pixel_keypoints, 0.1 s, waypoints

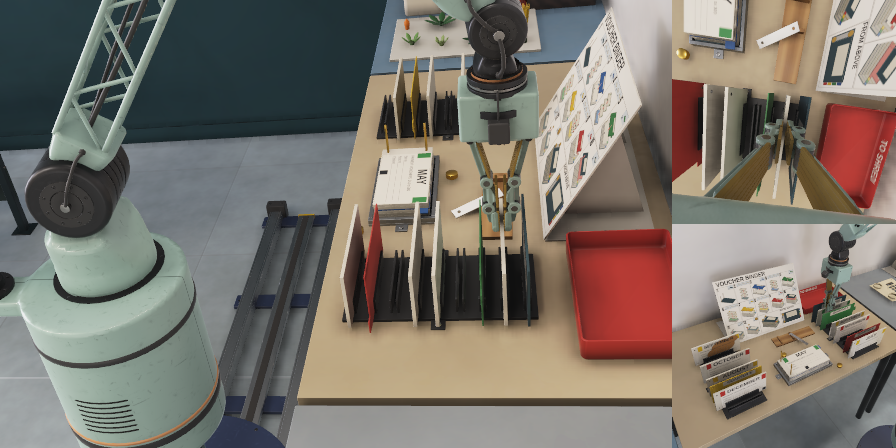R 274 -14 1433, 14 82 56, 98 -4 -18, 5. Camera 942, -13 -82 -56

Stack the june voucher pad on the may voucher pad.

R661368493657463492669462493
